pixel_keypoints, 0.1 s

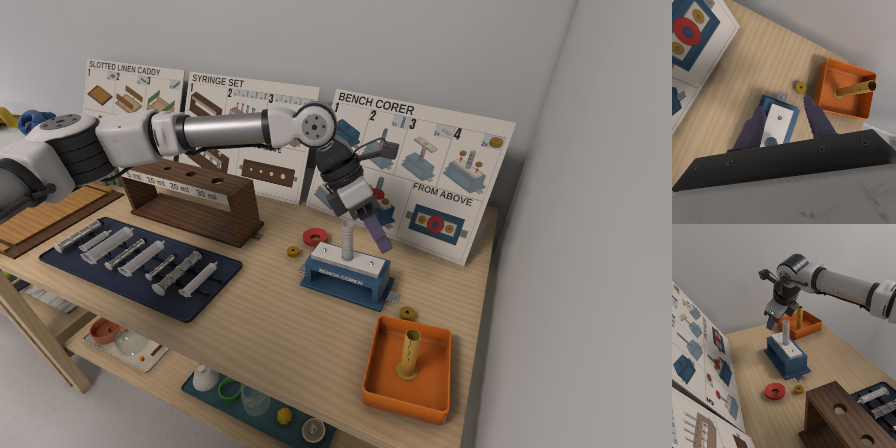R 77 25 631, 49 81 33, 11 32 -94, 54. Base. Camera 529, -1 -80 -60

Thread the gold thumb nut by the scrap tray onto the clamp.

R538446453548528468573545484 B500500500
